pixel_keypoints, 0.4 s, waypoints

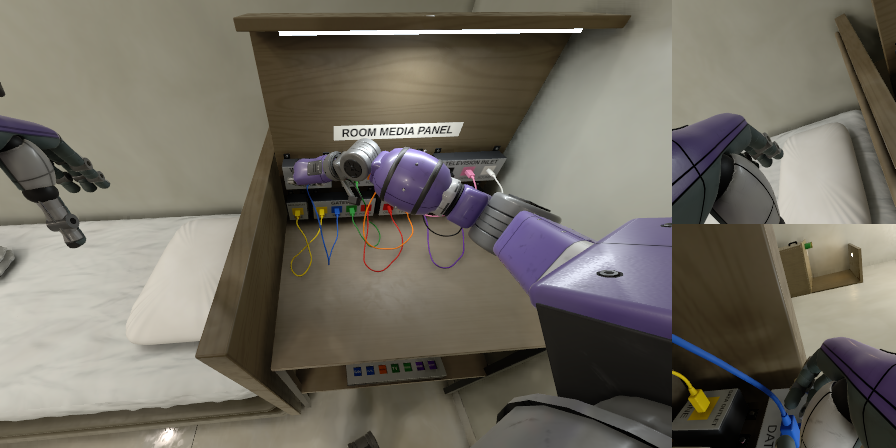R -81 -114 644, -15 5 99, -99 -4 -15, 14, tips 12 26 108, 17 65 109, 6 43 74, -10 40 66. L -321 -23 287, 0 70 72, 45 64 -62, 96, tips 15 12 123, 21 -106 124, 4 -106 125, -13 -107 122. Base. Head -27 46. Camera 1377, 0 -70 -72

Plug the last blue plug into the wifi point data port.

R474415491477433492468432494t505505498i500498499m500500500r500500499 L146322499 B500500500
